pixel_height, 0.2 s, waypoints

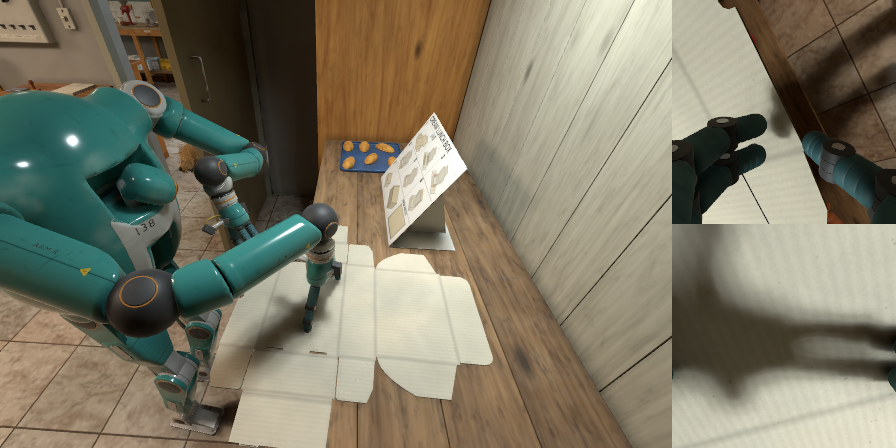R -22 587 449, 1 100 1, 35 -1 94, 126, tips 0 -83 140, 12 78 143, -12 78 143. L -216 567 577, 32 92 -23, -73 39 55, 24, tips 0 21 146, 12 -20 146, -12 -20 146. Base. Camera 599, 1 62 78, 100 -2 0

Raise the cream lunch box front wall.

R320300000499499502500t500501501i500503499m500503499 L251253032500500500501i500500500m500500500 B500500500
